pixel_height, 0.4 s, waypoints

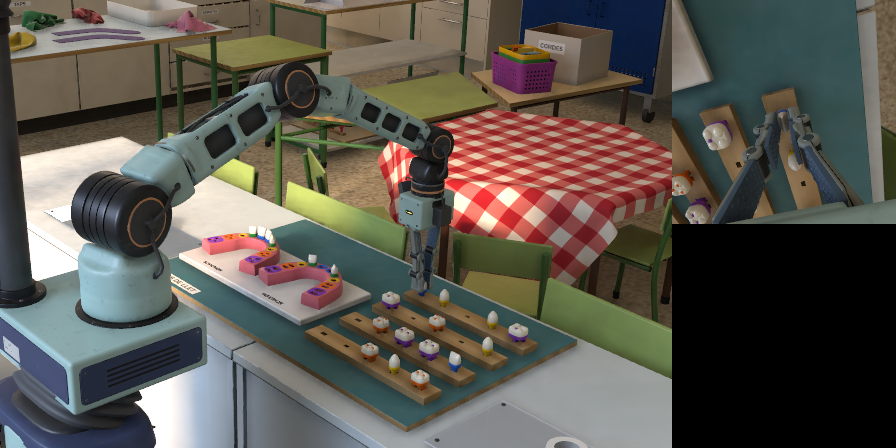R 188 823 1787, 0 100 0, 74 0 67, 13. Base. Camera 882, 1 37 93, 100 -2 0

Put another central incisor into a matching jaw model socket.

R418253113499497499495 B500500500
